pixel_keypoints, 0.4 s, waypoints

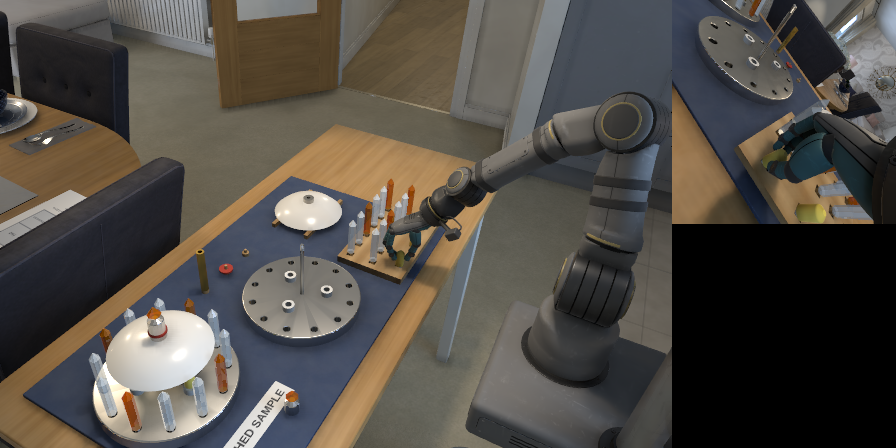R 141 68 1165, -4 81 59, -97 -18 17, 14, tips 13 26 104, 20 52 105, 5 53 105. Base. Camera 1607, 4 -81 -59

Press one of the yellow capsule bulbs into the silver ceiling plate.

R570477500568546501559544499t500507498i499498499m500496499 B500500500
